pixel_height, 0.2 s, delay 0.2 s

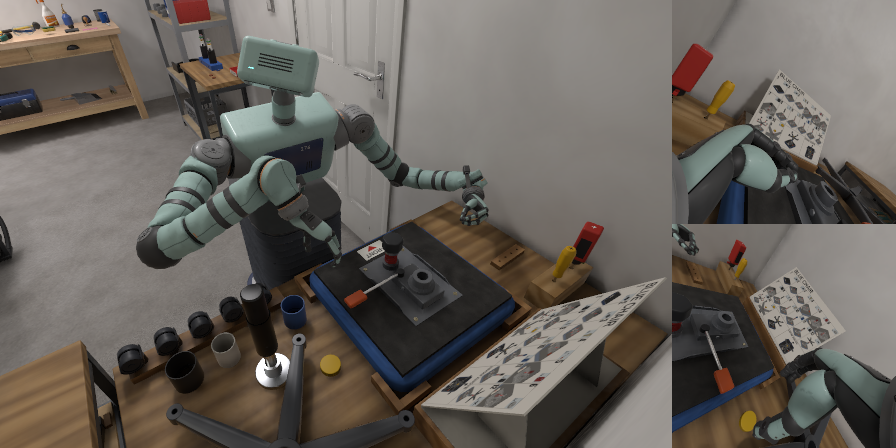R -50 550 563, 0 100 0, 83 0 -55, 62, tips 13 2 105, 17 76 106, 3 77 105. L 350 652 798, -78 9 -62, -63 0 78, 0, tips 12 -35 104, 18 -42 105, 4 -41 105. Base. Camera 839, -2 64 77, 100 3 0

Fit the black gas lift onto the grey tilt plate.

R286265318500508500501t500500500i500500500m500500500 L464218187t501498499i499502499m499501500 B500500500
